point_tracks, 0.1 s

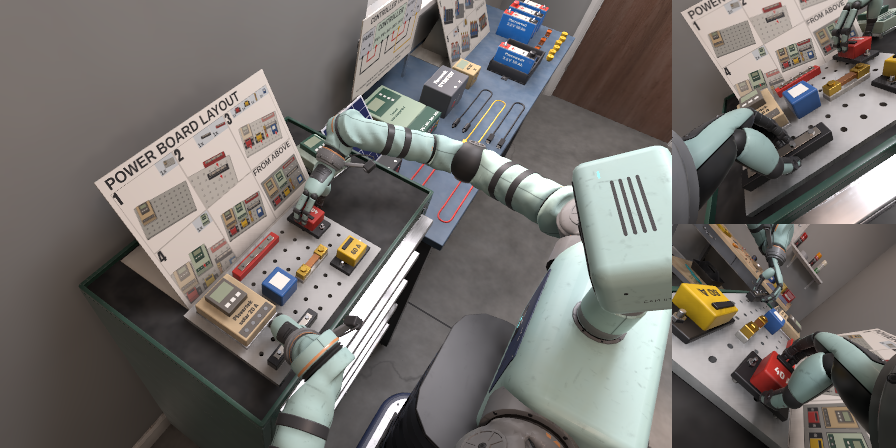R -58 -20 1004, -26 78 57, -49 40 -78, 44, tips 13 10 105, 18 66 105, 3 66 105. L -75 203 838, 10 37 93, 83 48 -28, 18, tips 12 -24 104, 17 -55 105, 3 -55 105. Base. Camera 830, 10 -62 -78
0: (321.9, 167.5, 0.935)
1: (316.0, 208.4, 1.028)
2: (300.5, 219.5, 0.979)
3: (0.013, 0.010, 0.105)
4: (0.018, 0.066, 0.105)
5: (0.003, 0.066, 0.105)
10: (280.6, 322.5, 0.727)
11: (302.4, 338.9, 0.833)
12: (285.8, 327.5, 0.843)
13: (0.012, -0.024, 0.104)
14: (0.017, -0.055, 0.105)
15: (0.003, -0.055, 0.105)
base: (0.000, 0.000, 0.000)

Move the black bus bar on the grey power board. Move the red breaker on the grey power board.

0: (326.6, 160.5, 0.922)
1: (318.4, 203.6, 1.009)
2: (305.8, 211.6, 0.972)
3: (0.014, 0.020, 0.104)
4: (0.018, 0.058, 0.104)
5: (0.003, 0.062, 0.104)
10: (281.8, 308.6, 0.714)
11: (300.4, 324.7, 0.822)
12: (290.2, 317.8, 0.828)
13: (0.013, -0.033, 0.102)
14: (0.017, -0.049, 0.103)
15: (0.003, -0.052, 0.104)
